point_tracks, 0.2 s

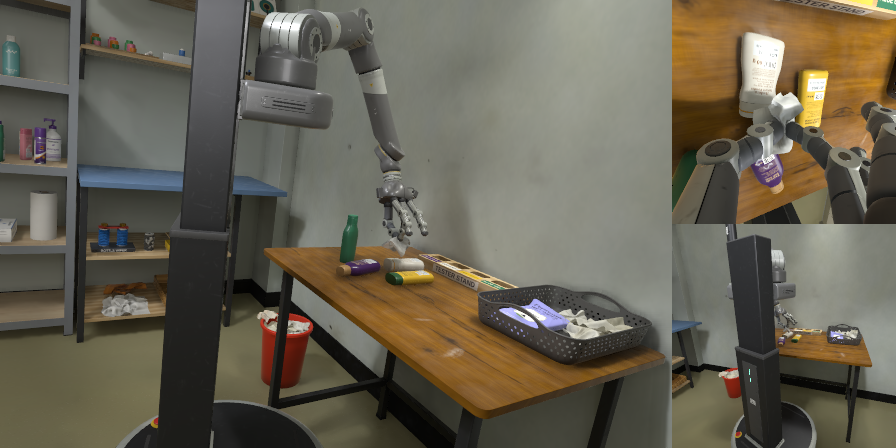R 201 34 1467, 8 99 -14, 49 -16 -86, 0, tips 0 -12 176, 30 95 177, 0 11 179, -30 94 176. Base. Camera 1162, 13 -97 -19
0: (393.3, 197.2, 1.484)
1: (395.1, 233.9, 1.475)
2: (398.8, 233.0, 1.458)
3: (0.000, -0.012, 0.176)
4: (0.030, 0.095, 0.177)
5: (0.000, 0.011, 0.179)
6: (-0.030, 0.094, 0.176)
base: (0.000, 0.000, 0.000)

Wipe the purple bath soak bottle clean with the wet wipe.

0: (382.9, 185.0, 1.451)
1: (385.1, 222.5, 1.456)
2: (389.5, 221.9, 1.440)
3: (0.000, 0.009, 0.167)
5: (0.000, -0.021, 0.162)
6: (-0.030, 0.094, 0.177)
